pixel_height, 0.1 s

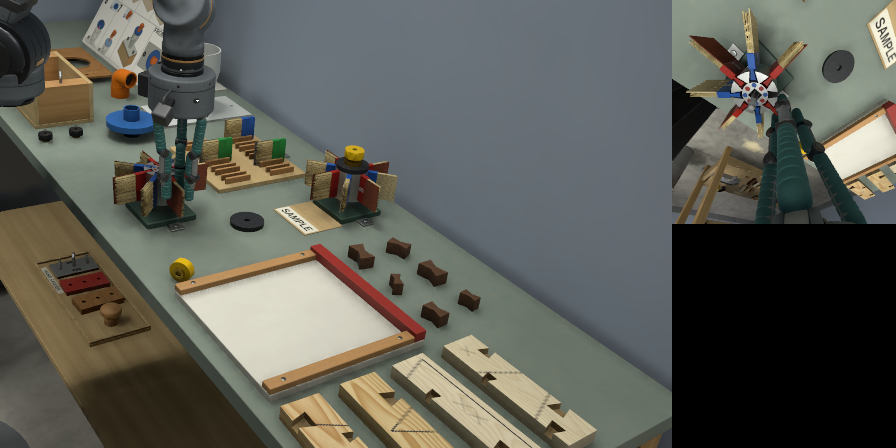R -182 613 1206, 0 100 0, 83 0 56, 25. Base. Camera 685, 6 47 88, 99 -12 0

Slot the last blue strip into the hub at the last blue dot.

R179169103500501500500 B500500500
